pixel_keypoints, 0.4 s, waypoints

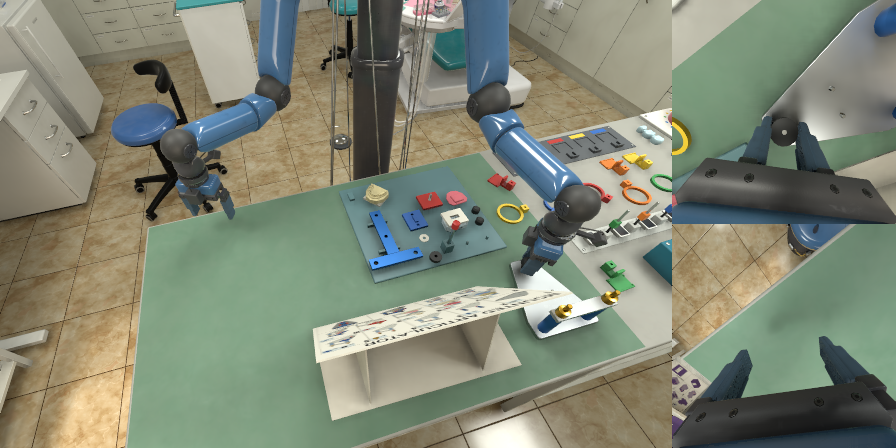R -338 -35 904, 4 62 79, 99 9 -13, 94. L 484 99 823, 4 62 78, -42 72 -55, 35. Base. Camera 761, -4 -62 -79

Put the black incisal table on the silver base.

R361433500 L711518509689571511690550505 B500500500
